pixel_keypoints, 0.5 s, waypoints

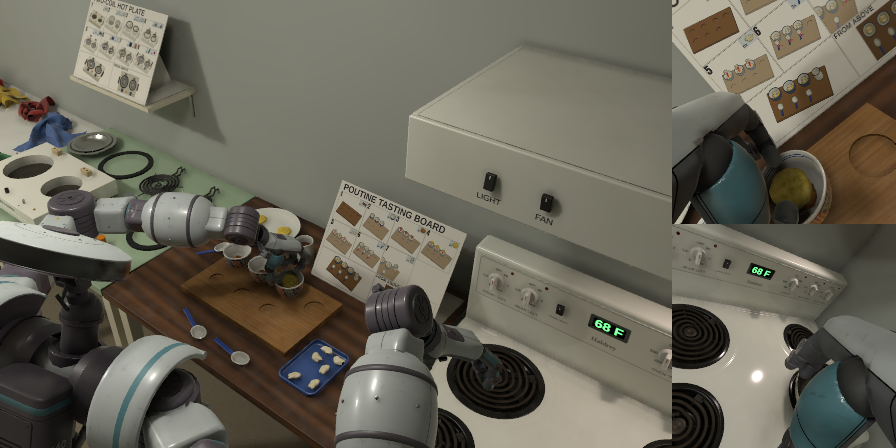R 207 293 1172, 1 82 58, 97 -15 20, 119, tips 21 -14 152, 30 130 154, 6 130 155. L -137 150 1809, 1 82 58, -75 39 -53, 25, tips 24 -26 134, 25 -89 136, 9 -54 84. Camera 1248, -1 -81 -58

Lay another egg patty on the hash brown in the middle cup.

R617666500t500500500 L449527500444583499458571501t500502500i499496499m500500508
